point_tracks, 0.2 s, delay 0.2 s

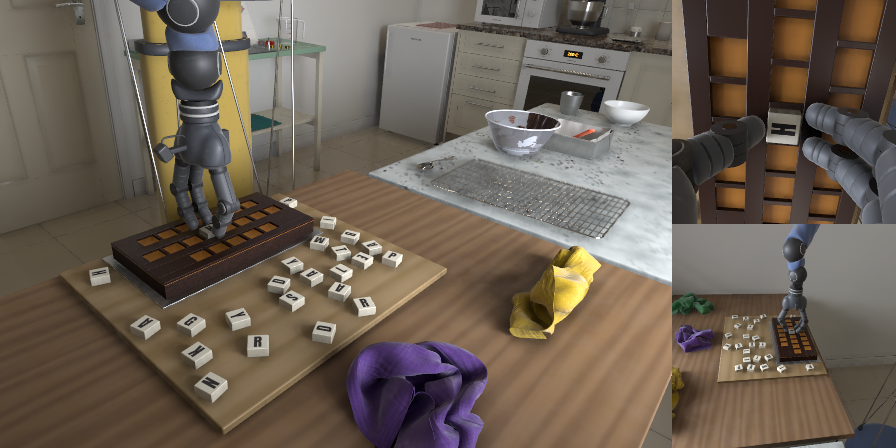R -221 -6 869, -4 89 45, -75 -32 57, 31, tips 0 -27 177, 15 27 178, -15 27 179. Base. Camera 475, 4 -89 -46
0: (202.1, 153.5, 0.814)
1: (216.9, 224.2, 0.854)
2: (198.9, 214.8, 0.883)
3: (0.000, -0.027, 0.177)
4: (0.015, 0.027, 0.178)
5: (-0.015, 0.027, 0.179)
base: (0.000, 0.000, 0.000)

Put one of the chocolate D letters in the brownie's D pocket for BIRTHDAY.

0: (224.3, 152.9, 0.776)
1: (241.7, 226.7, 0.816)
2: (216.7, 217.3, 0.843)
3: (0.000, -0.030, 0.176)
4: (0.015, 0.029, 0.178)
5: (-0.015, 0.029, 0.178)
